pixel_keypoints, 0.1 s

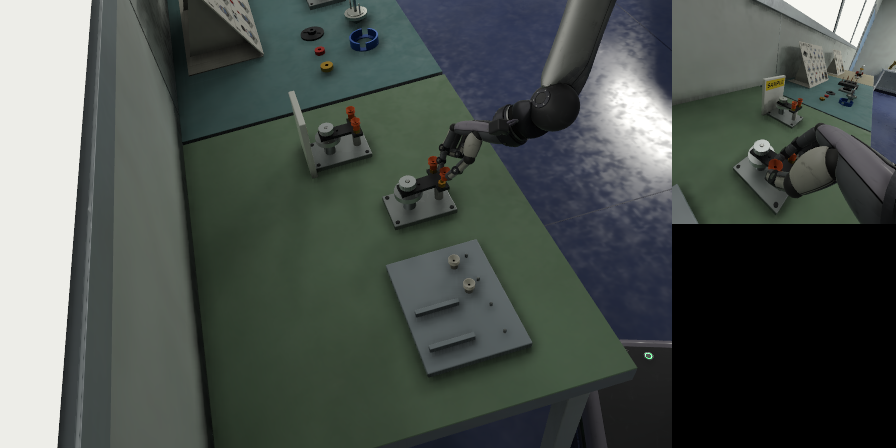R 182 -90 1006, -44 79 42, -47 -61 64, 5, tips 13 26 104, 13 49 105, 6 38 53, -8 36 47. Base. Camera 817, -15 -66 -74

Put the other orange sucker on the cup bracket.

R644322517609419518602409515t501511497i502489497m500499501r500500500
